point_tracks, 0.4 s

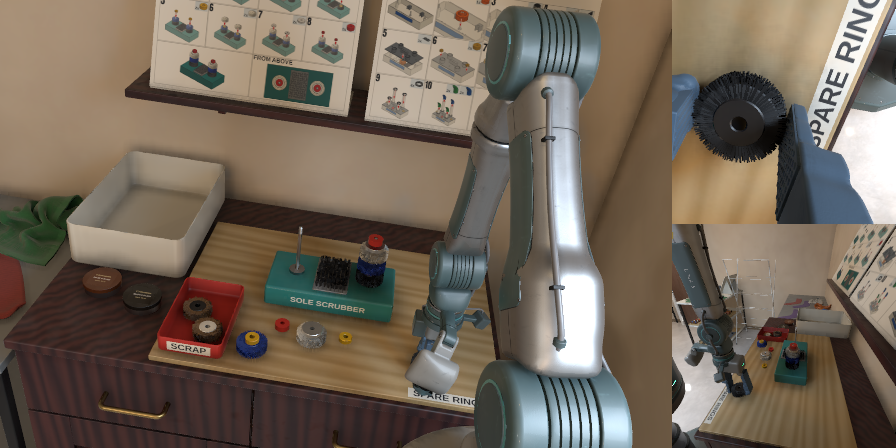R 163 272 1138, -11 83 54, -12 53 -84, 56. Camera 855, 11 -84 -54
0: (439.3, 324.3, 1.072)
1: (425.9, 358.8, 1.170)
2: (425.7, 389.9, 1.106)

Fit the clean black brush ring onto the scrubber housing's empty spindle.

0: (427.8, 282.2, 1.054)
1: (415.1, 322.6, 1.148)
2: (414.5, 348.2, 1.092)
